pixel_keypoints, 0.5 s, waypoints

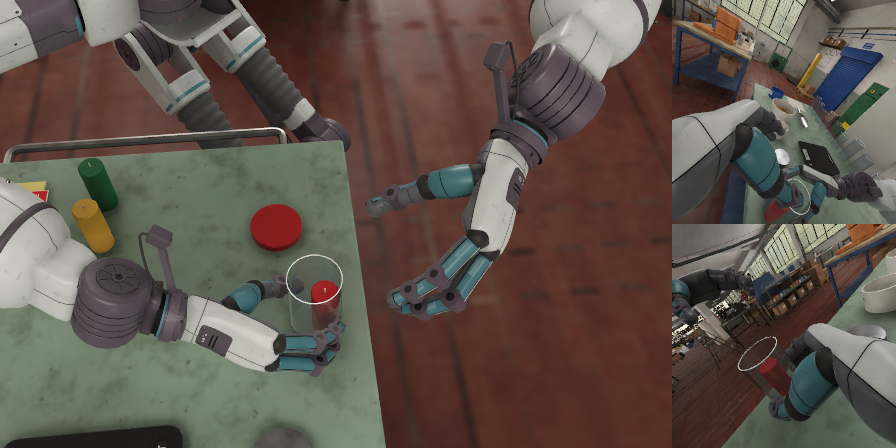R -33 113 878, 69 -18 70, 62 65 -44, 63, tips 22 17 153, 29 100 155, 6 100 155. L 63 28 732, -86 40 31, -18 -82 54, 100, tips 21 3 153, 30 -118 155, 6 -118 155. Camera 845, 1 -56 -83

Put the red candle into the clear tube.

R403666501451586506498669495t499488500i500512500m500512500 L657471500t500500500i500500500m500500500
